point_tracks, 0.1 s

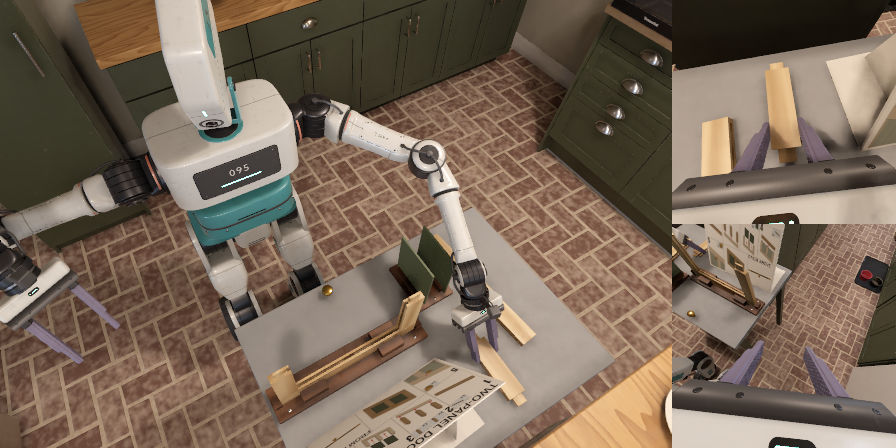R -473 226 846, 45 73 51, -62 67 -41, 74. L 398 340 1151, 28 86 43, -88 41 -25, 49. Base. Camera 1171, -2 -56 -83
0: (45.1, 298.7, 0.785)
1: (113.8, 319.6, 0.865)
2: (72.9, 357.2, 0.826)
10: (477.6, 315.9, 1.100)
11: (473.5, 356.7, 1.142)
12: (494.0, 344.1, 1.160)
base: (0.000, 0.000, 0.000)

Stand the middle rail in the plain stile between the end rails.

10: (478.4, 314.7, 1.093)
11: (475.8, 354.8, 1.137)
12: (493.3, 344.0, 1.152)
